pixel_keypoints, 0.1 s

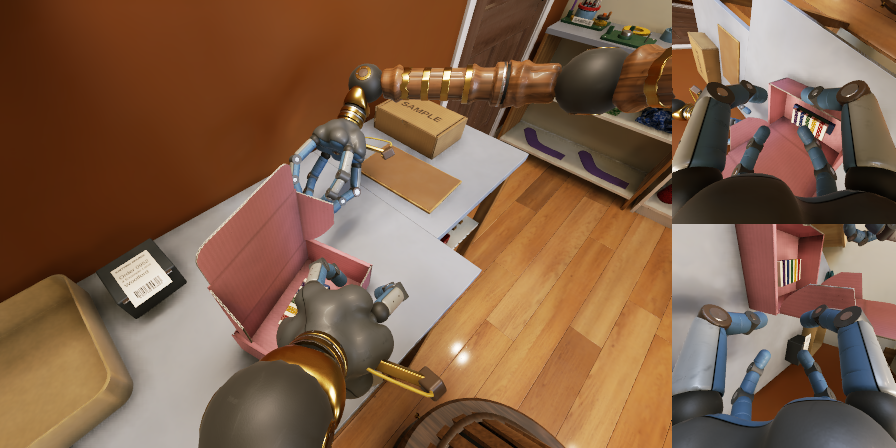R -42 -57 676, -39 92 -7, -81 -38 -46, 70, tips 0 -45 178, 44 0 178, 0 45 178, -45 0 178. L 28 128 468, 25 -1 97, 49 87 -12, 72, tips 0 46 179, 45 0 179, 0 -46 179, -45 0 178. Base. Camera 623, -1 -64 -77

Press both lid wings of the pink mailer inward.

R502386499499473500462446496t500499501i501500501m500500500r499500500 L465721444514704455485612451t500500499i500500500m500500500r500500500 B500500500
